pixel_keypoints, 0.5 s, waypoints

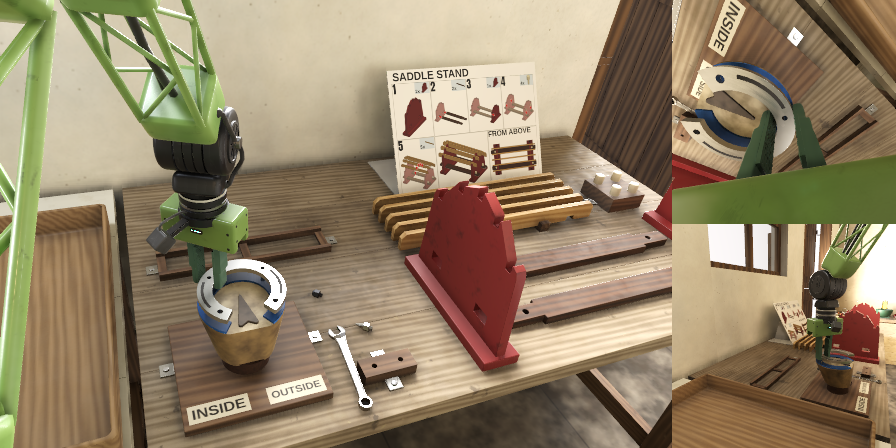R -191 89 823, -7 82 57, -95 -23 21, 24. Base. Camera 692, 7 -82 -57

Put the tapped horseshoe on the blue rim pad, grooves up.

R368494505380593507368588501 B500500500
